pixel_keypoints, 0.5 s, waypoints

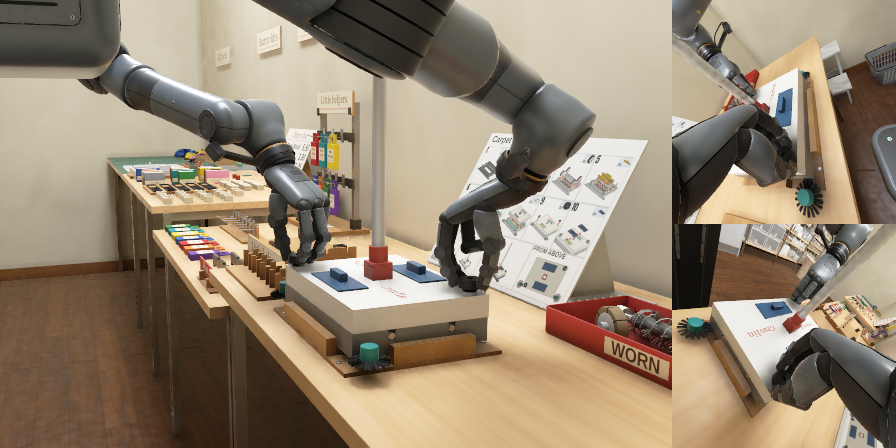R 173 68 891, 2 99 15, -73 -9 68, 22, tips 17 27 124, 25 66 125, 6 66 125, -13 40 63. L -61 44 1043, 0 99 17, -74 -12 66, 22, tips 17 -27 123, 25 -66 124, 6 -66 124, -13 -40 63. Base. Camera 1130, 0 -99 -16

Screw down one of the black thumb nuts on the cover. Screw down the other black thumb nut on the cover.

R634440500631581501631574498t501512497i499494498m500493497r500501496 L460424502462539501458545502t501490498i500505499m500505498r500499496 B500500500
